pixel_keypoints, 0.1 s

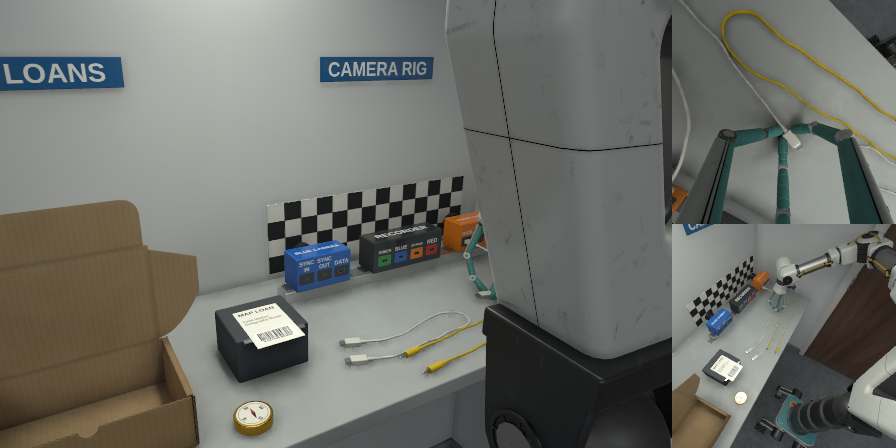R 322 139 1034, -2 95 32, -79 19 -59, 12, tips 0 -9 200, 14 11 199, -10 4 198. Base. Camera 481, 1 -94 -33

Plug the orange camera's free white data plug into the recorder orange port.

R659517500655596497650600504t500500500i503495500m511500502
